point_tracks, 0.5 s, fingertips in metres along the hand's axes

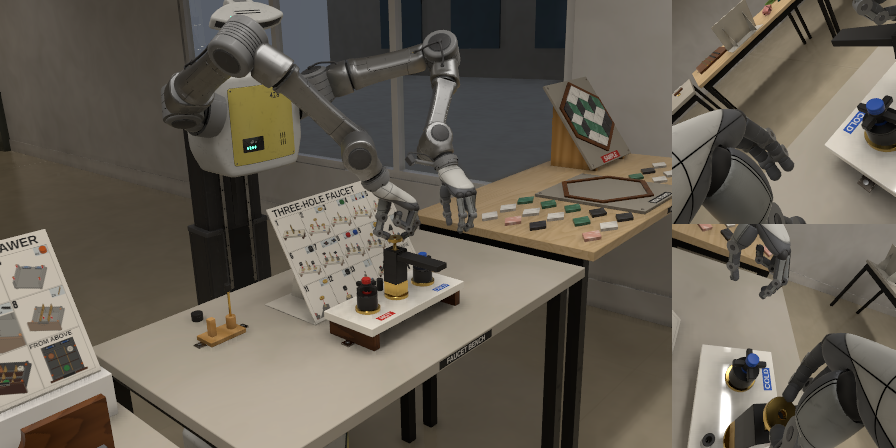R 137 33 1575, -7 94 33, 98 0 22, 14, tips 16 30 122, 18 72 123, 7 48 68, -11 46 60. L 311 -1 1759, 5 95 30, -46 -24 85, 46, tips 14 -20 134, 26 -82 136, 7 -82 135, -11 -44 71. Base. Camera 717, -6 -95 -30
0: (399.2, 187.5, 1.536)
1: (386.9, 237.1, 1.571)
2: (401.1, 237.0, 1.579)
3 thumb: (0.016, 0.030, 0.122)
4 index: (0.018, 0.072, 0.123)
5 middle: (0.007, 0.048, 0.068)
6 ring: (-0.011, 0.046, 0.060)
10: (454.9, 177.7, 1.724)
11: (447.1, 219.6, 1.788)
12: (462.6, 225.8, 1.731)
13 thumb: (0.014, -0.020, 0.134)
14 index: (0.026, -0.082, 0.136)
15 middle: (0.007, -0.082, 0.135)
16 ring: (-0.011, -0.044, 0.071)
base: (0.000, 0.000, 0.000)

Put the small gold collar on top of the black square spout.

0: (399.2, 190.4, 1.538)
1: (389.8, 239.8, 1.575)
2: (398.0, 239.7, 1.579)
3 thumb: (0.016, 0.045, 0.117)
4 index: (0.020, 0.060, 0.119)
6 ring: (-0.011, 0.045, 0.061)
10: (454.9, 177.7, 1.723)
11: (447.1, 219.6, 1.788)
12: (462.8, 225.9, 1.731)
13 thumb: (0.014, -0.019, 0.134)
15 middle: (0.006, -0.082, 0.135)
